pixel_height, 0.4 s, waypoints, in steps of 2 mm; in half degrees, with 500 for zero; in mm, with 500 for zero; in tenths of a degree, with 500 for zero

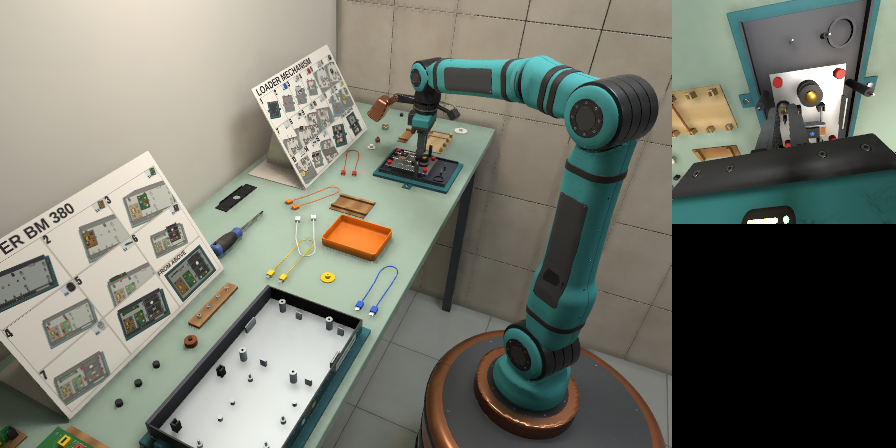R 250 711 1337, 0 100 0, -37 0 -93, 14. Base. Camera 1613, 0 59 81, 100 0 0

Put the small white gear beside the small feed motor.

R408137464500473500500
